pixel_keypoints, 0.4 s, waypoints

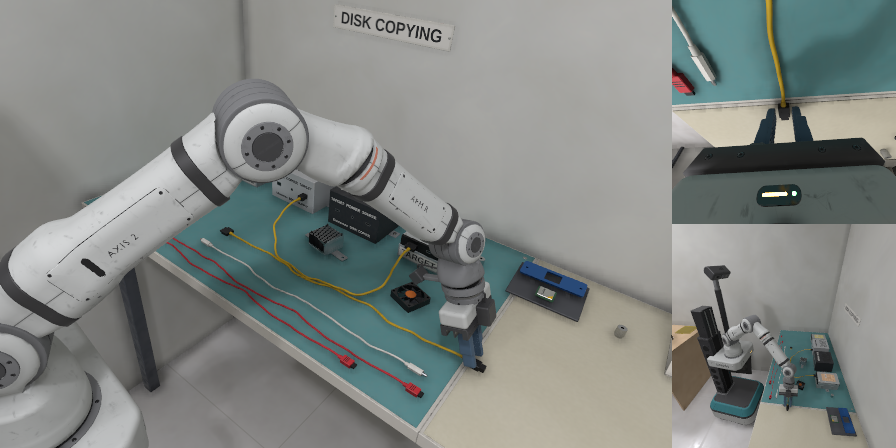R 241 230 804, 22 91 34, 59 -40 70, 23. Base. Camera 637, 7 -84 -54

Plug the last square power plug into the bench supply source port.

R626611506632703516636693496
